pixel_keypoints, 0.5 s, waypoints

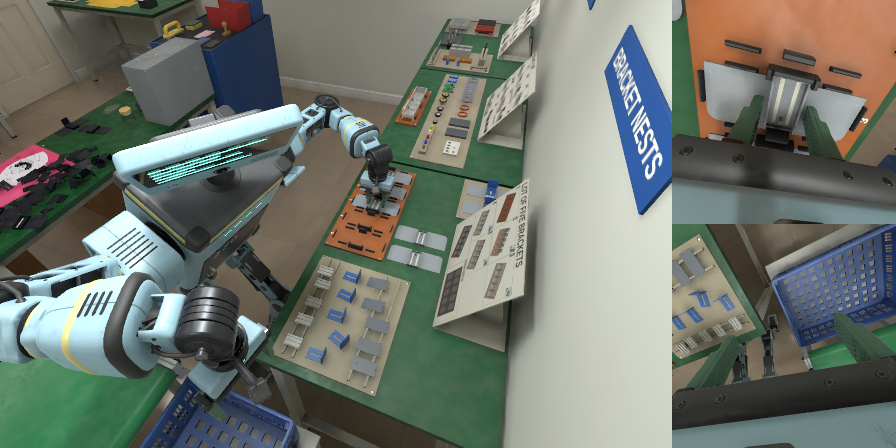R -155 267 596, 3 68 73, -54 63 -56, 110. L 150 -82 1306, 4 68 73, -92 -25 28, 47. Base. Camera 923, -3 -68 -73

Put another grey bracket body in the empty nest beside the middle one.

R391687500 L548425467535460471556467468 B500500500
